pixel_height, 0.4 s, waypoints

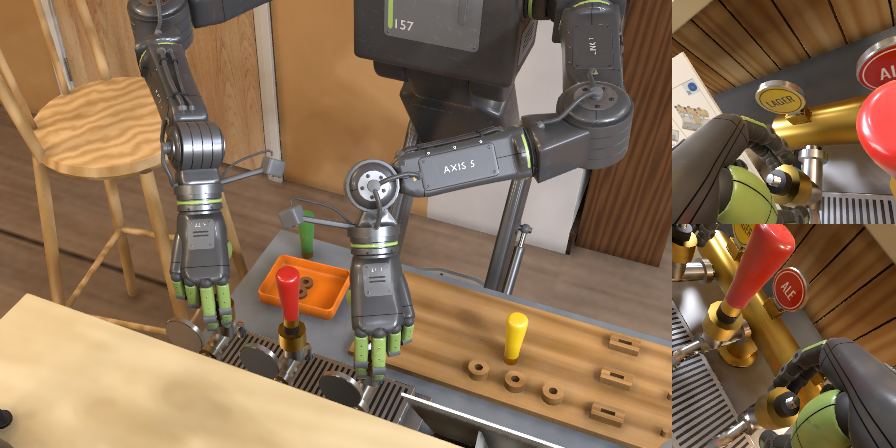R -176 830 804, 0 100 0, 8 0 -100, 40, tips 15 19 124, 23 74 126, 6 75 125, -10 40 66, -22 39 60. L 24 830 712, -1 100 0, -9 0 100, 40, tips 15 -19 125, 24 -74 126, 6 -74 125, -10 -40 66, -21 -40 59. Base. Camera 985, -1 65 76, 100 2 0

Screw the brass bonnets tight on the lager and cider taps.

R219305154500436499497t500502500i500497500m500497500r500500500l500500499 L365354154500436500497t500497500i499503500m500502500r500500500l500500500 B500500500
